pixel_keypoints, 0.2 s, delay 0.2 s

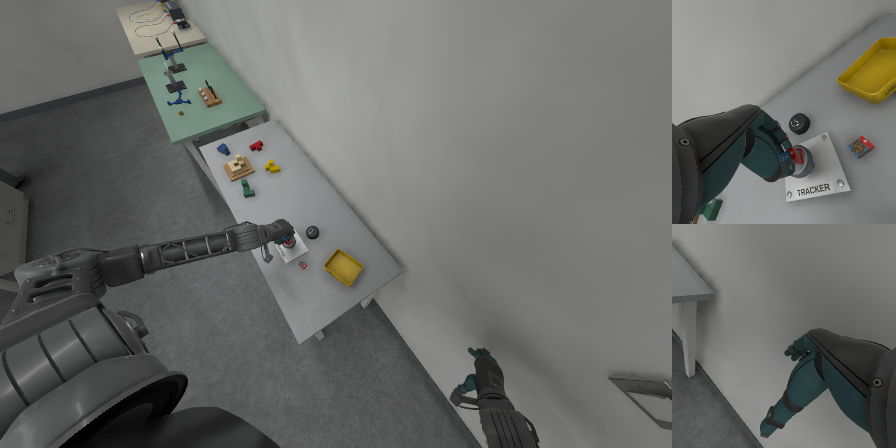R 366 413 630, -1 52 86, 60 -68 42, 96, tips 15 -12 123, 21 106 124, 4 106 125, -13 107 122. L -198 58 871, -9 40 91, -67 66 -35, 17, tips 15 -31 124, 23 -63 125, 6 -62 126, -10 -42 56. Base. Head 37 59. Camera 875, 0 -52 -86

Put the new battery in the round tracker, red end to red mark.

R654720499 L445501521448520525453515516t502478492i499509497m499511495r500501500 B500500500
